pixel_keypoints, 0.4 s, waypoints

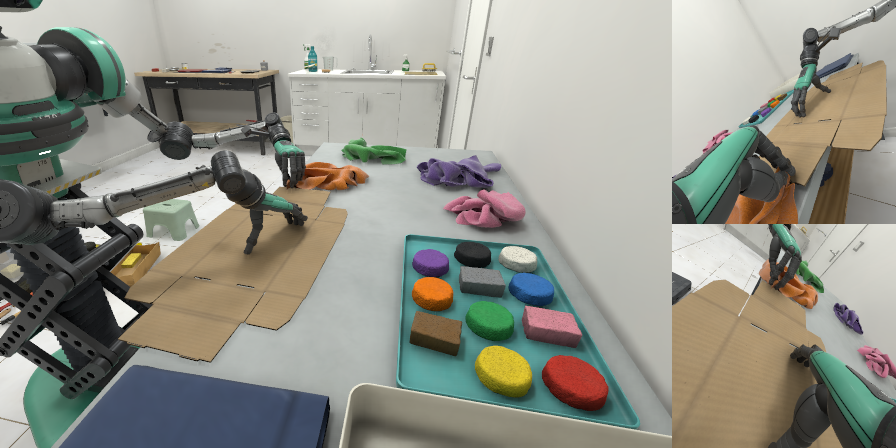R -148 32 800, 2 88 47, 53 -41 75, 96, tips 14 -30 112, 21 123 112, 4 125 112, -13 125 109, -29 119 90. L -146 -125 1034, 8 100 5, -48 -1 88, 0, tips 8 -45 121, 21 -45 124, 5 -56 130, -12 -45 121, -27 -49 109. Base. Camera 1228, 0 -88 -47

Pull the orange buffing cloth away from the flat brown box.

R427429486415520484449490486t501506504i500497502m500498502r500500500l500501499 L447380512449441502452439503t511479489i497515493m501518491r500501499l500499500 B500500500
